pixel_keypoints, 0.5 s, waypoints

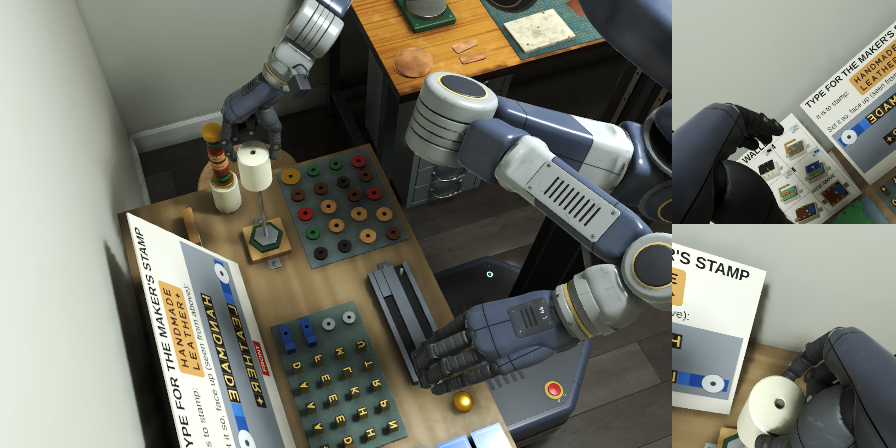R -139 -116 1155, 3 76 65, -100 7 -4, 32, tips 15 14 125, 15 77 125, 6 45 63, -10 43 56, -22 42 51. L 152 150 805, -25 55 79, 95 -1 31, 96, tips 15 12 123, 21 -106 124, 4 -106 125, -13 -107 122, -28 -104 102. Base. Camera 2022, 0 -53 -85

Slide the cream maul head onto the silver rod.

R414347575431437563410439564t501518498i502482497r500500500l500500500 L677622500673688500584699500 B500500500
